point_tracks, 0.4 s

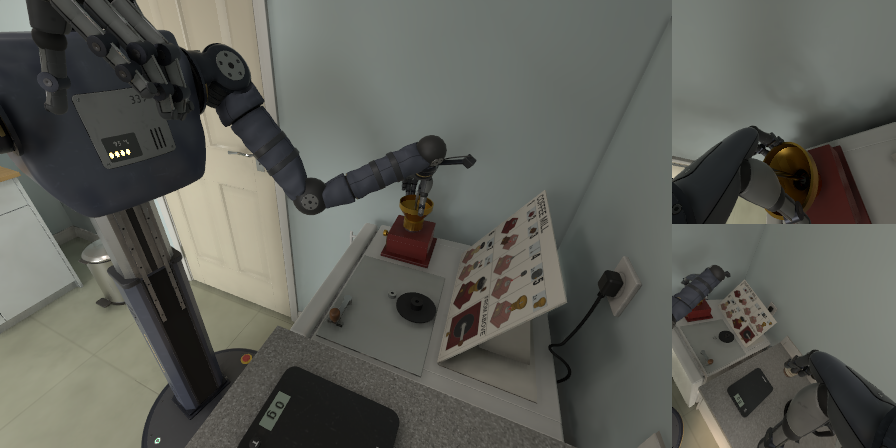R -201 -113 285, 0 84 54, 100 2 -3, 96, tips 15 -12 123, 21 106 124, 4 106 125, -13 107 122, -28 104 102. L 248 -63 932, -3 85 53, -11 52 -84, 96, tips 15 12 123, 21 -103 125, 3 -101 125, -13 -97 121, -28 -104 102. Base. Camera 626, 0 -84 -54
0: (51.0, -78.0, 0.220)
1: (55.3, 99.9, 0.287)
2: (178.3, 100.2, 0.284)
3: (0.015, -0.012, 0.123)
4: (0.021, 0.106, 0.124)
5: (0.004, 0.106, 0.125)
6: (-0.013, 0.107, 0.122)
7: (-0.028, 0.104, 0.102)
10: (424.6, 164.1, 0.868)
11: (419.7, 211.4, 0.883)
12: (415.4, 193.4, 0.981)
13: (0.015, 0.012, 0.123)
14: (0.021, -0.103, 0.125)
15: (0.003, -0.101, 0.125)
16: (-0.013, -0.097, 0.121)
17: (-0.028, -0.104, 0.102)
base: (0.000, 0.000, 0.000)

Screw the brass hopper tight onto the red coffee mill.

0: (51.3, -78.0, 0.220)
1: (55.5, 99.9, 0.287)
2: (178.5, 100.2, 0.284)
10: (424.4, 165.7, 0.864)
11: (405.2, 207.8, 0.905)
12: (427.9, 198.6, 0.956)
13: (0.015, -0.005, 0.127)
14: (0.021, -0.094, 0.127)
15: (0.004, -0.094, 0.125)
17: (-0.028, -0.105, 0.102)
